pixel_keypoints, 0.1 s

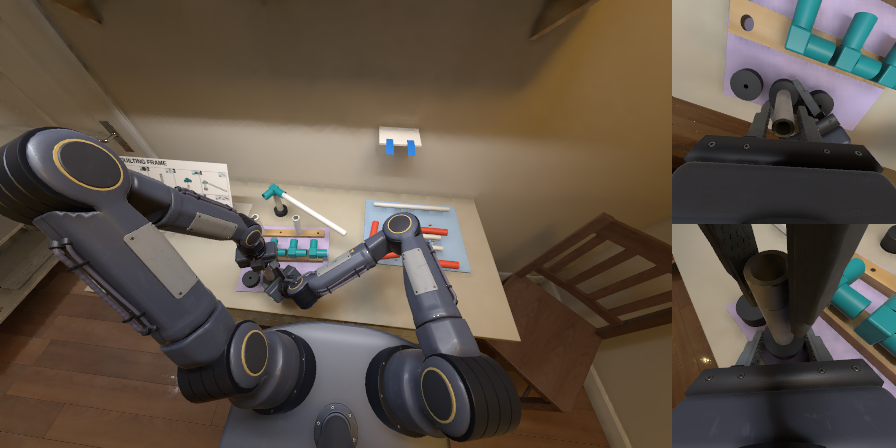R -227 190 789, -62 1 79, 59 -65 48, 57. L -229 146 731, 0 58 81, 98 -16 12, 38. Base. Camera 780, 0 -59 -81

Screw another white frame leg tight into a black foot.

R450589500428590503442569497 L419538500437557509422572490 B500500500
